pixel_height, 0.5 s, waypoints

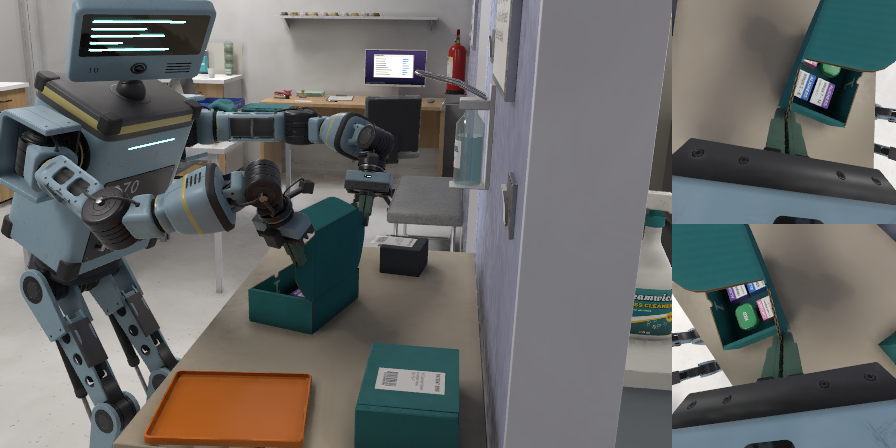R -72 485 1424, 30 85 43, 81 1 -58, 2. L 71 485 1715, -15 86 -50, -96 -1 28, 2. Base. Camera 672, 0 28 96, 100 -1 0

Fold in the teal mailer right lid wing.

R289253189499569499498 L349220186500432500498 B500500500
